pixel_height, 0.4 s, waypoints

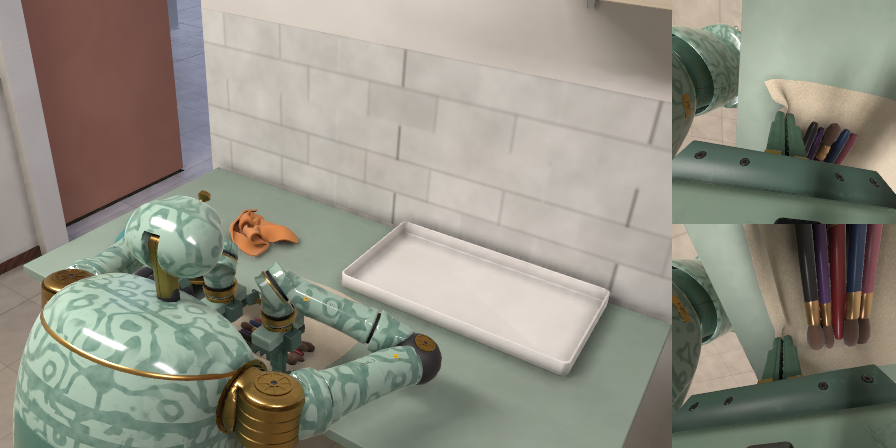R -92 958 1059, 0 100 0, 57 0 82, 2. L -216 958 1147, 0 100 0, 57 0 82, 2. Base. Camera 972, 1 50 87, 100 -2 0

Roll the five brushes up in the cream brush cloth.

R282356039497499501498 L227327039499501503498 B500500500
